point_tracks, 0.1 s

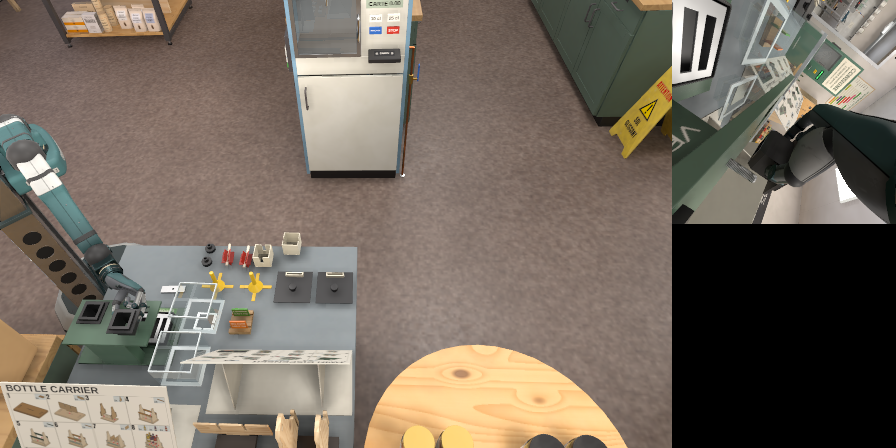R -595 269 1262, 9 85 -52, 100 -9 1, 26, tips 15 21 124, 15 78 125, 6 45 63. Base. Camera 2067, -5 -64 -76
0: (132.2, 279.0, 1.325)
1: (117.6, 318.4, 1.262)
2: (133.8, 316.9, 1.262)
3: (0.015, 0.021, 0.124)
4: (0.015, 0.078, 0.125)
5: (0.006, 0.045, 0.063)
base: (0.000, 0.000, 0.000)

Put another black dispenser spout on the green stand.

0: (132.8, 280.6, 1.329)
1: (121.1, 319.7, 1.266)
2: (131.8, 318.7, 1.266)
3: (0.016, 0.040, 0.120)
4: (0.017, 0.060, 0.122)
